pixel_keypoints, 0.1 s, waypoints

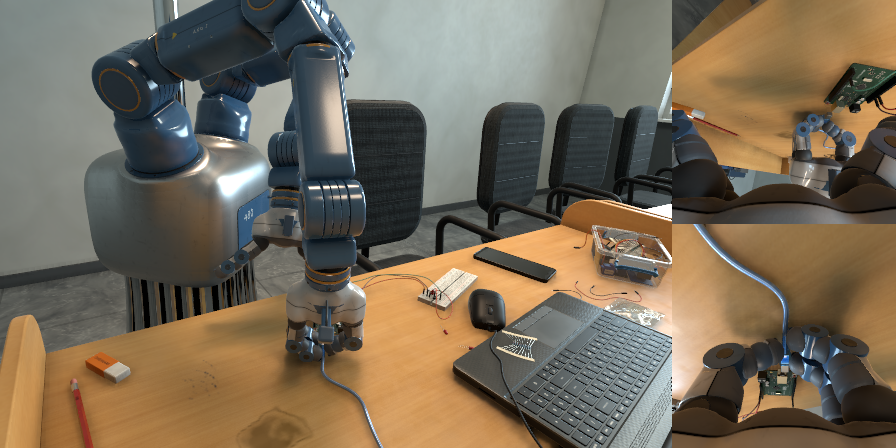R -17 176 581, -5 89 45, -100 -7 1, 3, tips 0 -11 108, 15 11 108, -16 16 110. L -91 91 648, -10 98 -15, 97 13 21, 115, tips 0 92 100, 15 -91 103, -15 -91 103. Camera 386, 6 -94 -35

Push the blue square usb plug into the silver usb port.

R492574507494679501481677501t500504497i500499500m500495497 L452474500t500500500i500499500m500499500
